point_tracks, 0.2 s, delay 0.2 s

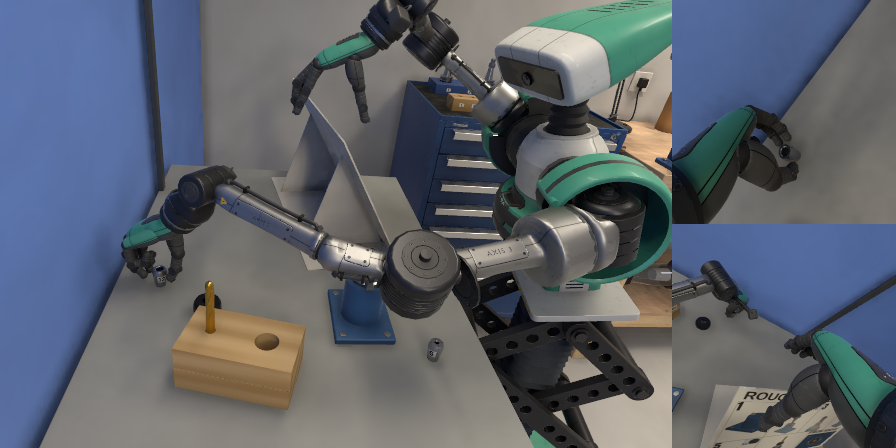R -8 -193 820, -11 86 50, -99 -14 2, 96, tips 15 -12 123, 21 106 124, 4 106 125, -13 107 122, -28 104 102. L -307 83 823, -10 87 49, 96 22 -19, 32, tips 15 -24 123, 23 -71 125, 6 -71 125, -10 -40 65, -22 -39 59. Base. Camera 1392, 11 -86 -50
0: (338.2, 37.3, 0.760)
1: (363.5, 115.4, 0.818)
2: (296.9, 106.2, 0.821)
3: (0.015, -0.012, 0.123)
4: (0.021, 0.106, 0.124)
5: (0.004, 0.106, 0.125)
6: (-0.013, 0.107, 0.122)
7: (-0.028, 0.104, 0.102)
10: (152.1, 210.1, 0.764)
11: (171.2, 274.7, 0.818)
12: (144.7, 267.5, 0.828)
13: (0.015, -0.024, 0.123)
14: (0.023, -0.071, 0.125)
15: (0.006, -0.071, 0.125)
16: (-0.010, -0.040, 0.065)
17: (-0.022, -0.039, 0.059)
base: (0.000, 0.000, 0.000)

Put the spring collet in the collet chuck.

0: (338.3, 37.3, 0.760)
1: (363.6, 115.4, 0.818)
2: (297.0, 106.1, 0.821)
10: (152.5, 210.4, 0.765)
11: (170.8, 274.7, 0.819)
12: (145.7, 267.9, 0.828)
13: (0.015, -0.025, 0.124)
14: (0.024, -0.068, 0.125)
15: (0.006, -0.068, 0.126)
16: (-0.010, -0.040, 0.067)
17: (-0.021, -0.039, 0.060)
